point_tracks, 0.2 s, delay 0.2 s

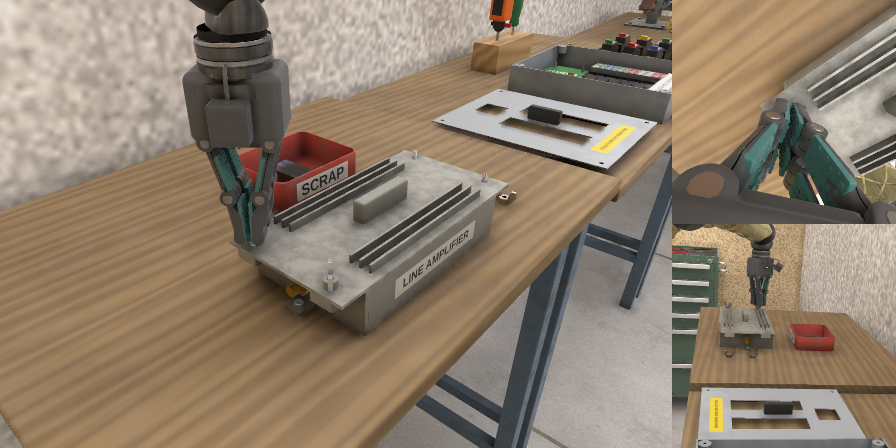R -82 -7 514, 1 85 52, 100 2 -6, 3. Camera 352, -1 -85 -52
0: (238.7, 96.4, 0.451)
1: (240.5, 215.5, 0.515)
2: (263.5, 216.0, 0.514)

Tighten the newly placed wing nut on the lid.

0: (237.9, 94.7, 0.450)
1: (221.4, 217.7, 0.508)
2: (281.0, 211.7, 0.517)
